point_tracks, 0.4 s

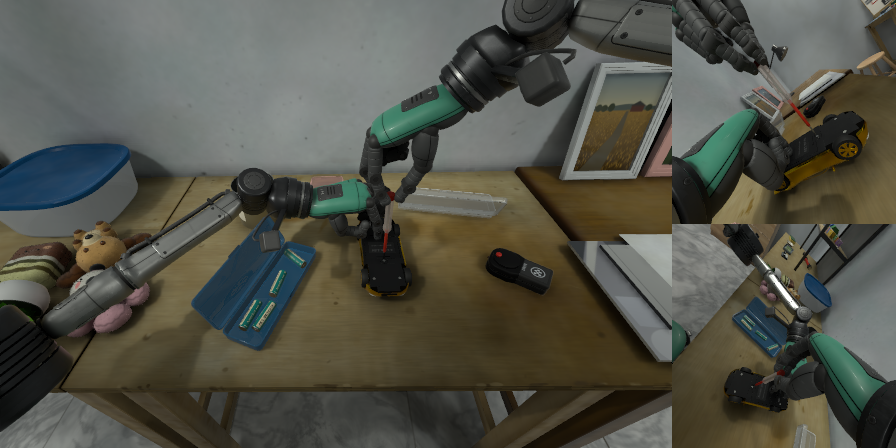R 75 -41 395, 0 74 67, -99 -10 12, 3, tips 15 37 124, 24 55 125, 6 56 124, -10 43 56, -22 42 51. L 75 16 522, 61 55 58, -79 49 36, 0, tips 21 -44 80, 18 -43 122, 6 -44 75, -10 -40 66, -22 -38 60. Base. Head 5 25. Camera 416, -2 -74 -67
0: (405.7, 100.1, 0.314)
1: (400.1, 192.9, 0.393)
2: (382.7, 191.3, 0.396)
3: (0.015, 0.037, 0.124)
4: (0.024, 0.055, 0.125)
5: (0.006, 0.056, 0.124)
6: (-0.010, 0.043, 0.056)
7: (-0.022, 0.042, 0.051)
10: (336.1, 190.6, 0.453)
11: (372.6, 234.9, 0.526)
12: (382.2, 229.4, 0.519)
13: (0.021, -0.044, 0.080)
14: (0.018, -0.043, 0.122)
15: (0.006, -0.044, 0.075)
16: (-0.010, -0.040, 0.066)
17: (-0.022, -0.038, 0.060)
base: (0.000, 0.000, 0.000)
head: (0.081, 0.429)

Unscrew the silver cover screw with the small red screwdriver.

0: (405.0, 101.2, 0.311)
1: (396.0, 196.3, 0.387)
2: (385.3, 189.0, 0.399)
3: (0.017, 0.048, 0.121)
4: (0.022, 0.048, 0.124)
5: (0.006, 0.052, 0.123)
7: (-0.021, 0.042, 0.051)
10: (336.7, 193.1, 0.456)
11: (372.7, 236.9, 0.529)
12: (382.2, 231.5, 0.522)
13: (0.022, -0.044, 0.081)
14: (0.017, -0.042, 0.121)
16: (-0.010, -0.040, 0.067)
head: (0.078, 0.429)
